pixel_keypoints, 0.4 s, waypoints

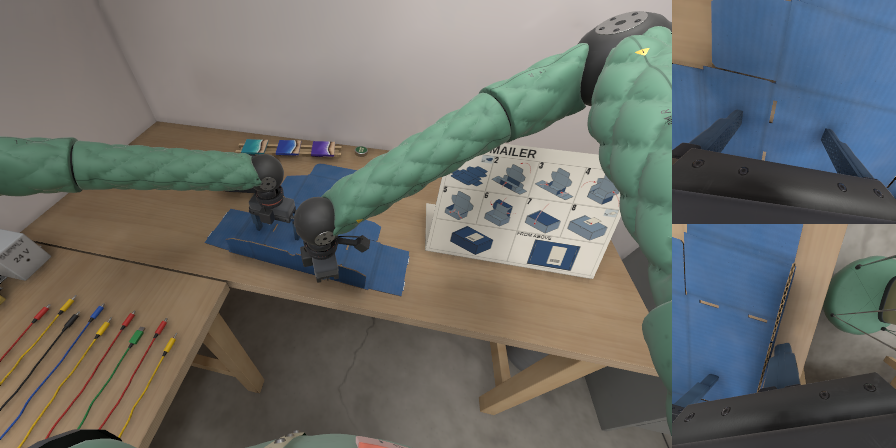R -25 119 699, 3 60 80, 20 78 -59, 0. L -167 19 841, 0 66 75, 95 23 -20, 110. Base. Head 2 48. Camera 655, 0 -67 -75

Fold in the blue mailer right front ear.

R494568448492591463497601469 L436470515462522514422507514 B500500500 E501500
